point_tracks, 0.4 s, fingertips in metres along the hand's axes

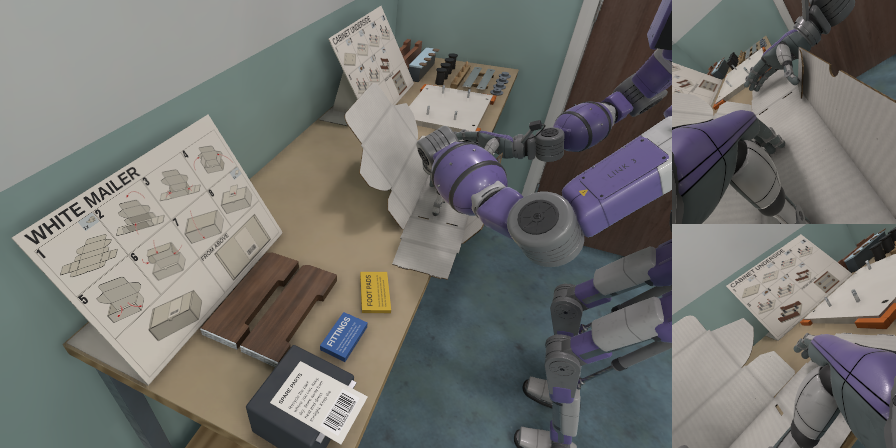R 342 -190 1201, -89 45 0, -31 -60 74, 96, tips 16 -35 108, 21 130 107, 4 130 108, -13 131 104. L 256 -65 1084, 0 77 64, -32 61 -73, 90, tips 15 6 125, 21 -99 126, 3 -99 124, -13 -102 122. Base. Camera 1455, -1 -77 -63
0: (498.8, 133.8, 1.201)
1: (471.2, 164.4, 1.158)
2: (449.2, 143.8, 1.244)
3 thumb: (0.016, -0.035, 0.108)
4 index: (0.021, 0.130, 0.107)
5 middle: (0.004, 0.130, 0.108)
6 ring: (-0.013, 0.131, 0.104)
10: (446.4, 154.6, 1.007)
11: (435.1, 209.8, 1.044)
12: (442.0, 184.6, 1.124)
13 thumb: (0.015, 0.006, 0.125)
14 index: (0.021, -0.099, 0.126)
15 middle: (0.003, -0.099, 0.124)
16 ring: (-0.013, -0.102, 0.122)
base: (0.000, 0.000, 0.000)

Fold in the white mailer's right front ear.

0: (500.5, 134.7, 1.198)
1: (472.6, 165.1, 1.155)
2: (450.6, 144.5, 1.241)
3 thumb: (0.015, -0.037, 0.106)
5 middle: (0.004, 0.130, 0.109)
10: (446.5, 156.4, 1.011)
11: (435.5, 211.8, 1.045)
12: (442.5, 186.8, 1.127)
14 index: (0.021, -0.102, 0.125)
15 middle: (0.004, -0.101, 0.125)
